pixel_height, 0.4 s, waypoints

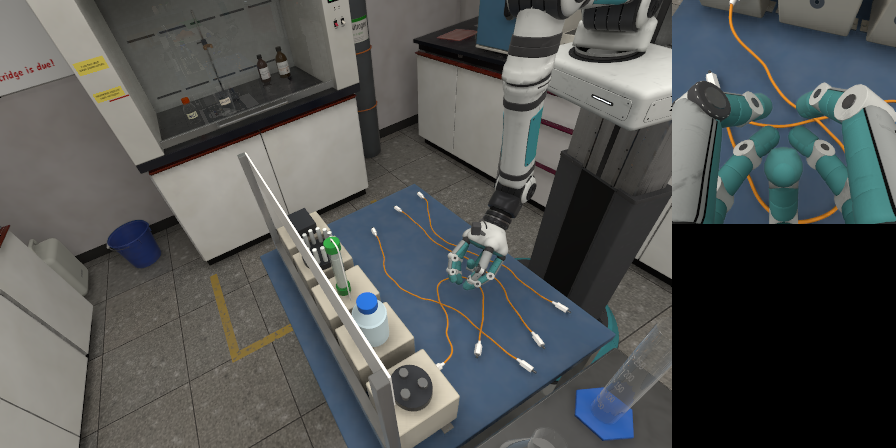R 187 691 518, -56 63 -54, -2 64 77, 25, tips 0 -28 146, 27 -9 147, 7 9 146, 12 -17 93, -11 -4 147. Base. Camera 775, -12 66 75, 98 18 0

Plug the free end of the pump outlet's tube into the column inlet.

R482313068498472504501t500500500i500500500m500500500r500500500l500501500 B500500500
